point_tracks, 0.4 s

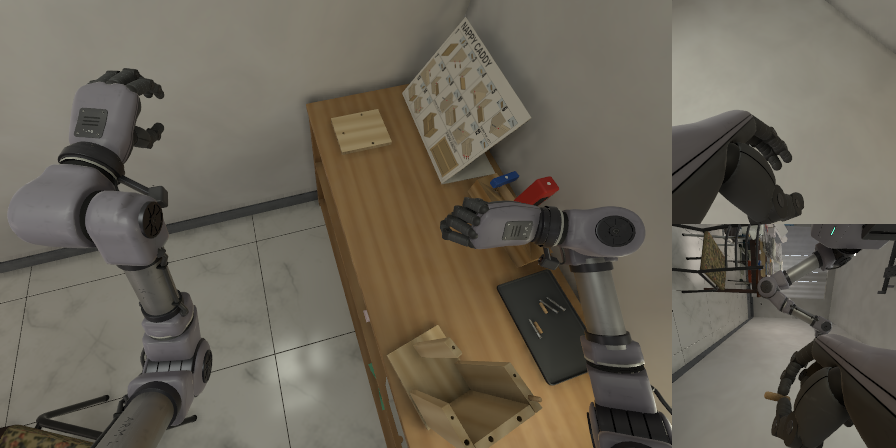R 207 -16 546, -54 -39 75, -84 32 -44, 0, tips 16 37 109, 21 54 110, 5 45 65, -12 42 57, -28 39 52. L -294 -183 475, -4 -40 92, -9 91 40, 36, tips 15 -21 124, 23 -73 125, 5 -72 125, -13 -73 122, -33 -73 109. Base. Head 0 66. Camera 1610, 0 -41 -91
0: (509.7, 242.3, 0.456)
1: (449.8, 212.5, 0.551)
2: (442.6, 215.8, 0.542)
3: (0.016, 0.037, 0.109)
4: (0.021, 0.054, 0.110)
5: (0.005, 0.045, 0.065)
6: (-0.012, 0.042, 0.057)
7: (-0.028, 0.039, 0.052)
10: (103.7, 114.6, 0.366)
11: (156.4, 128.1, 0.486)
12: (151.1, 91.1, 0.464)
13: (0.015, -0.021, 0.124)
14: (0.023, -0.073, 0.125)
15: (0.005, -0.072, 0.125)
16: (-0.013, -0.073, 0.122)
17: (-0.033, -0.073, 0.109)
base: (0.000, 0.000, 0.000)
head: (0.000, 1.150)

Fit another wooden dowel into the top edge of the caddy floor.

0: (509.8, 244.1, 0.456)
1: (449.9, 214.1, 0.550)
2: (442.7, 217.4, 0.542)
3: (0.017, 0.041, 0.107)
4: (0.021, 0.049, 0.107)
7: (-0.027, 0.040, 0.052)
10: (103.8, 116.6, 0.365)
11: (156.6, 129.8, 0.486)
12: (151.3, 92.7, 0.464)
13: (0.015, -0.021, 0.125)
14: (0.023, -0.072, 0.125)
15: (0.005, -0.073, 0.125)
17: (-0.034, -0.073, 0.109)
base: (-0.077, 0.018, -0.156)
